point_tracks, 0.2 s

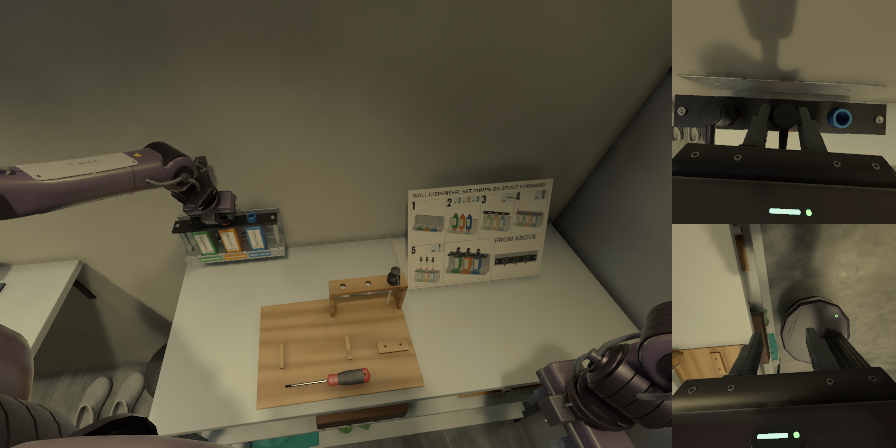R 342 318 494, 5 67 74, 11 73 -67, 50. L -303 -23 822, -4 26 97, 100 -6 6, 31. Base. Head 16 47. Camera 809, 0 -68 -73
0: (589.0, 402.0, 0.405)
1: (534.9, 395.7, 0.518)
2: (560.0, 446.4, 0.470)
10: (206.0, 199.7, 0.707)
11: (231.8, 213.9, 0.824)
12: (212.4, 215.1, 0.821)
base: (0.000, 0.000, 0.000)
head: (0.280, 0.820)

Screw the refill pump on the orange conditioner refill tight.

0: (588.6, 401.3, 0.406)
1: (534.7, 395.2, 0.518)
2: (559.7, 445.8, 0.471)
10: (194.8, 199.3, 0.710)
11: (229.3, 217.5, 0.817)
12: (214.7, 212.8, 0.830)
